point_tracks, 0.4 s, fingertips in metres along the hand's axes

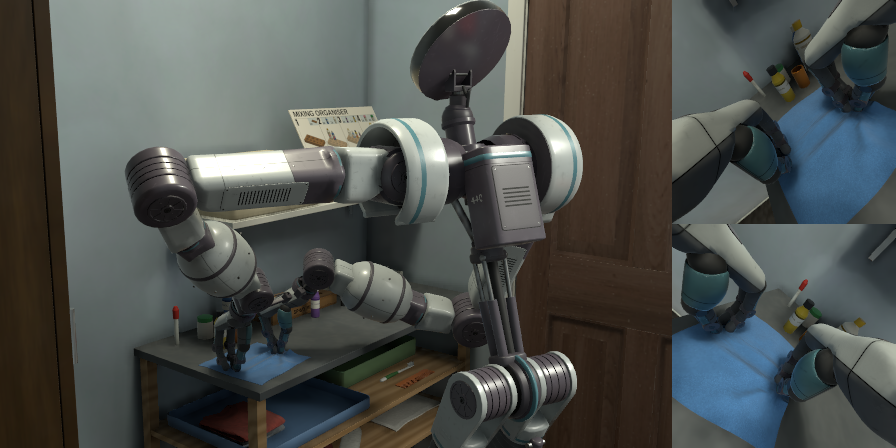R -157 325 2014, 0 98 19, -89 -9 44, 0, tips 20 49 154, 30 61 154, 6 59 153. L -254 349 1897, -1 98 20, 66 16 -74, 3, tips 22 -49 151, 29 -72 153, 6 -73 154. Base. Camera 718, 0 -98 -19
0: (275.0, 302.2, 1.991)
1: (279.0, 346.3, 2.010)
2: (272.5, 345.1, 2.018)
3 thumb: (0.020, 0.049, 0.154)
4 index: (0.030, 0.061, 0.154)
5 middle: (0.006, 0.059, 0.153)
10: (232.5, 316.9, 1.873)
11: (235.9, 364.1, 1.889)
12: (230.7, 361.4, 1.906)
13 thumb: (0.022, -0.049, 0.151)
14 index: (0.029, -0.072, 0.153)
15 middle: (0.006, -0.073, 0.154)
base: (0.000, 0.000, 0.000)

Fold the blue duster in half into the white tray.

0: (274.8, 302.7, 1.990)
1: (278.8, 346.8, 2.009)
2: (272.2, 345.6, 2.018)
3 thumb: (0.022, 0.061, 0.150)
4 index: (0.029, 0.055, 0.152)
5 middle: (0.007, 0.058, 0.153)
10: (232.0, 317.3, 1.874)
11: (235.8, 364.7, 1.888)
12: (230.0, 361.6, 1.907)
13 thumb: (0.021, -0.046, 0.153)
14 index: (0.029, -0.075, 0.154)
15 middle: (0.006, -0.069, 0.155)
